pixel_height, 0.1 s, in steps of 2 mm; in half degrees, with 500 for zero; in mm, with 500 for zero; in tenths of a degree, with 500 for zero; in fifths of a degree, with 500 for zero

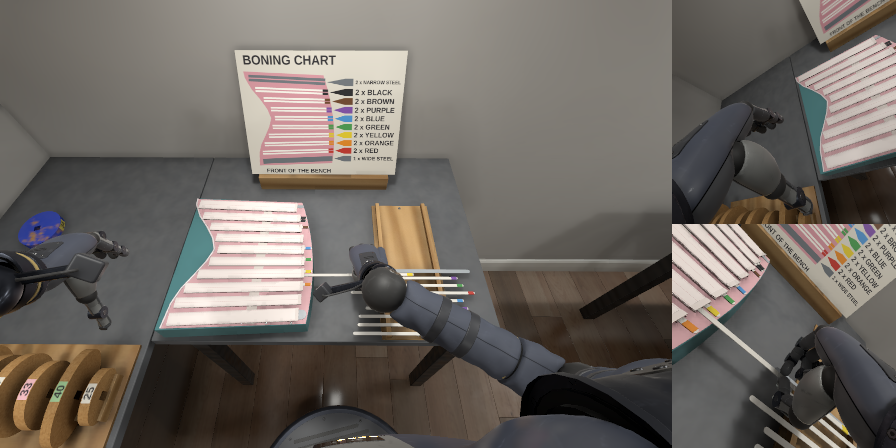R 52 661 344, 1 99 11, -14 -11 98, 0, tips 17 37 106, 19 53 108, 6 43 70, -10 41 62, -22 40 56. L -338 435 211, 0 100 0, 22 0 -98, 96, tips 15 12 123, 21 -106 124, 4 -106 125, -13 -107 122, -28 -104 102. Base. Head -13 53. Camera 1468, 0 80 60, 100 0 0

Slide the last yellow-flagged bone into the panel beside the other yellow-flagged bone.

R341274403495500500500t500501499i500498499m500500500r500500500l500500500 L110283517 B500500500 E501500
